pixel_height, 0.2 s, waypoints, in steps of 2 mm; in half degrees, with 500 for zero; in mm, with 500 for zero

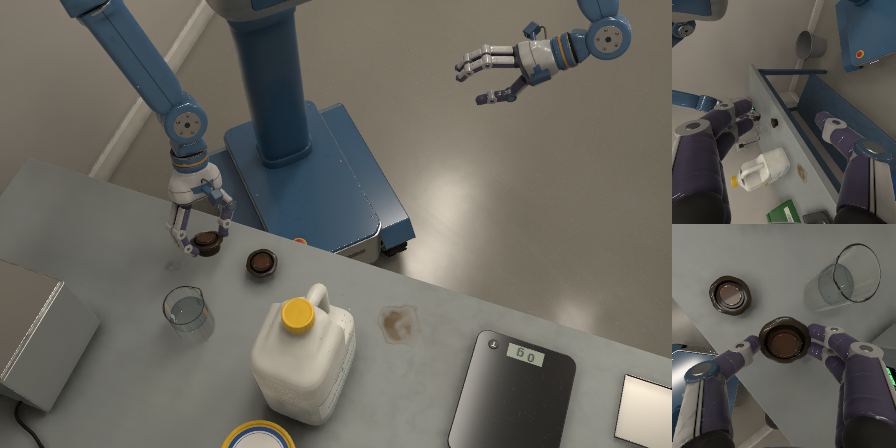R -279 1059 586, 2 90 -44, -74 -28 -61, 50, tips 0 -34 145, 12 33 147, -12 33 147. L 204 963 834, -87 49 2, 49 87 0, 70, tips 0 44 146, 12 -43 147, -12 -43 147. Camera 2036, -4 87 50, 100 5 0

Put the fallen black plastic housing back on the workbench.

R187233475538508506486t500512497i500491499m500491499 L474084537500500500501t500501500i500499500m500500500
